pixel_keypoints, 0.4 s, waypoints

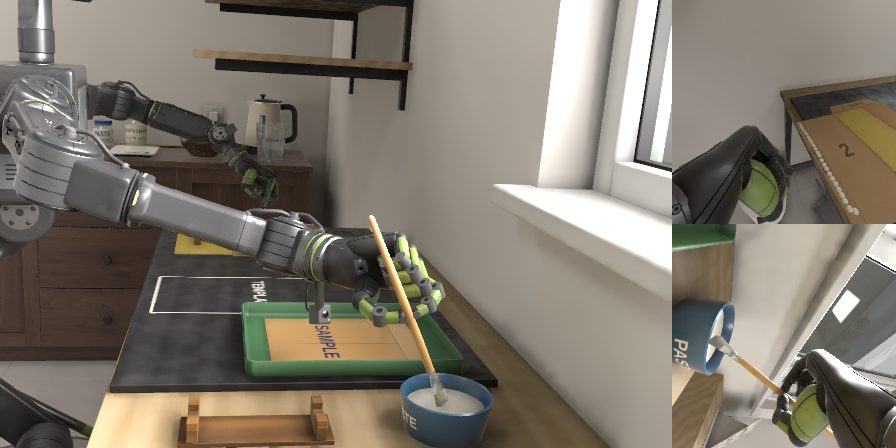R 83 99 763, 24 45 -86, 95 -29 11, 0, tips 18 36 106, 19 53 108, 6 45 63, -11 43 56, -22 42 51. L -187 -48 1814, 5 93 -36, -98 -2 -19, 0, tips 21 -44 80, 17 -47 124, 6 -44 74, -10 -40 66, -22 -39 60. Base. Camera 413, 6 -97 -22

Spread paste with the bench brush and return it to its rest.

R545530497567615496589605497t500515493i505482483m500500500r500500500l500500500 L426408500t501499500i500499501m500500501r500500500l500501501 B500500500
